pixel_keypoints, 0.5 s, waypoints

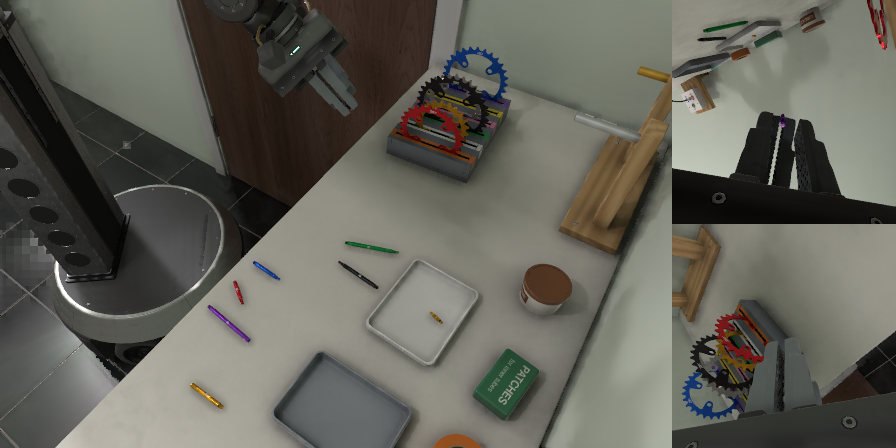R 14 -173 716, 66 60 46, -74 62 25, 4. L 5 -195 744, 49 76 -42, 74 -62 -27, 20. Camera 594, -3 -63 -78

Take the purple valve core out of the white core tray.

R450224498514313500503326498 L470240495516302496499324493
